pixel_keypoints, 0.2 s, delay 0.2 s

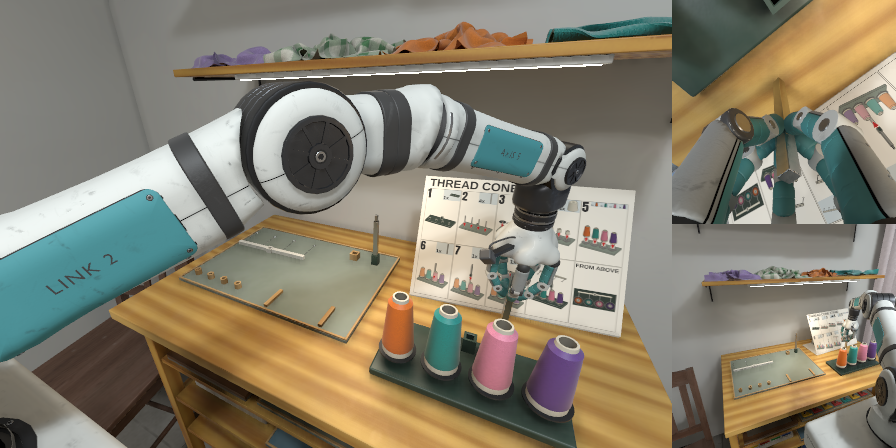R 338 126 590, 7 86 51, 45 -48 76, 12, tips 0 -13 147, 13 -4 147, 9 12 147, -9 12 147, -13 -3 148. Base. Camera 490, -3 -91 -42

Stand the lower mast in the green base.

R691508492675594500675584485t500510496i486505493m493490493r508489494l510502493 B500500500
